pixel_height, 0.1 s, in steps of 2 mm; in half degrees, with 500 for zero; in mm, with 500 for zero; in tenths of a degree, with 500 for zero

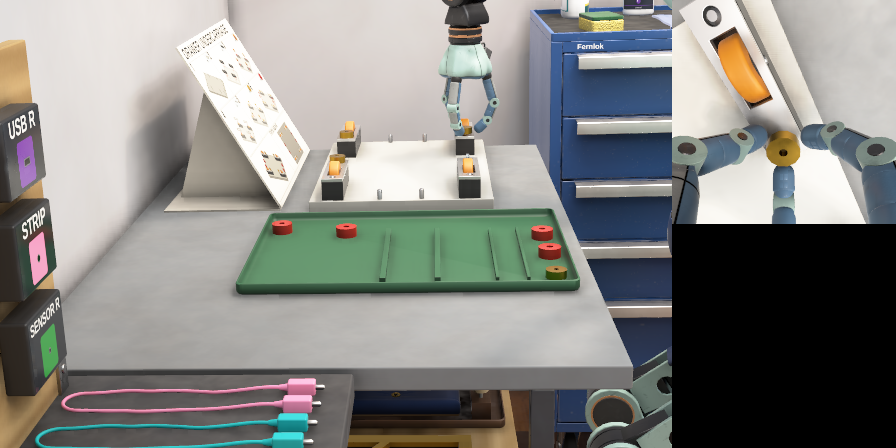R 219 408 2006, -1 100 0, 50 1 -87, 31, tips 0 -23 146, 20 12 146, -21 12 147. Base. Camera 1238, -1 28 96, 100 4 0

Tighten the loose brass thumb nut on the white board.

R464124415500500500491t500504500i496498500m504498500 B500500500
